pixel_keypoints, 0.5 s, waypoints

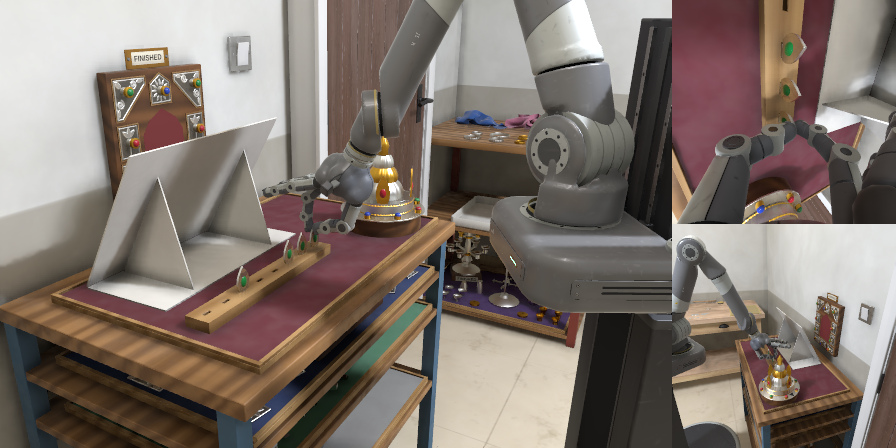R -32 10 1202, -41 75 51, -77 -59 25, 0, tips 0 4 168, 30 126 155, 0 22 180, -30 127 155. Base. Camera 486, 0 -94 -34

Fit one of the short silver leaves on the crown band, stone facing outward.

R516393493496468495489460495t500505498i500499500m500484494r500500500 B500500500
